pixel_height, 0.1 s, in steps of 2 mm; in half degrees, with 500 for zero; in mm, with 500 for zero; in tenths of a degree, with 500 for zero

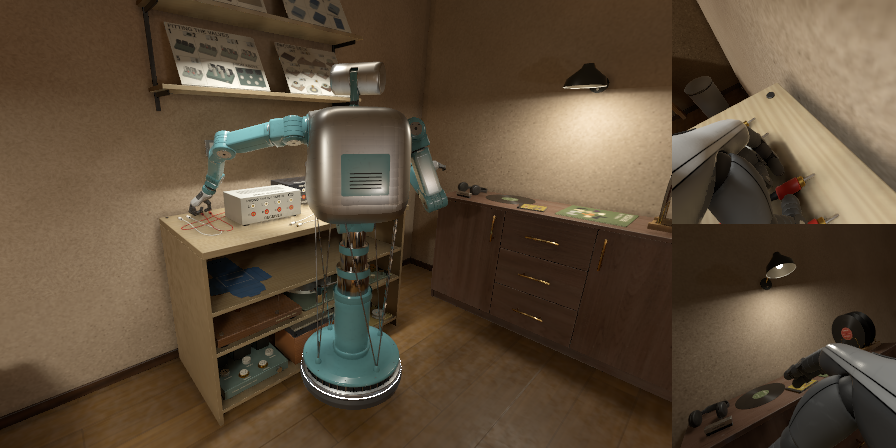R 517 239 1806, 32 39 86, 93 -30 -21, 96, tips 15 -12 123, 21 106 124, 4 106 125. L -675 449 1642, -2 90 43, 81 -24 54, 14, tips 17 -27 106, 17 -67 107, 6 -43 74. Base. Camera 1276, 0 29 96, 100 -1 0

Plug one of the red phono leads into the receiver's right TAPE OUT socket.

L202214410500500500499t500501500i500500500m500500500 B500500500
